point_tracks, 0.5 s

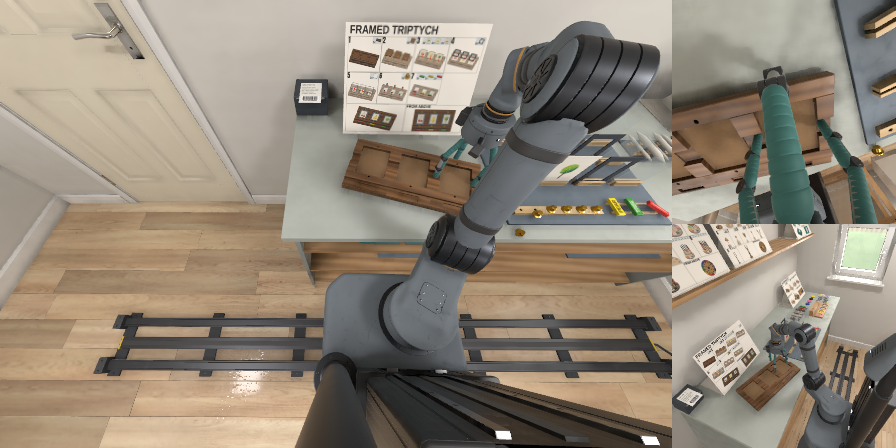R 373 -163 702, 0 47 88, 98 -19 11, 113. Base. Camera 565, 0 -47 -89
0: (475.2, 140.5, 0.597)
1: (434.3, 174.6, 0.695)
2: (473.3, 167.5, 0.709)
base: (0.000, 0.000, 0.000)

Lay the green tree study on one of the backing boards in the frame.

0: (477.9, 136.9, 0.585)
1: (435.9, 172.0, 0.684)
2: (475.5, 164.8, 0.698)
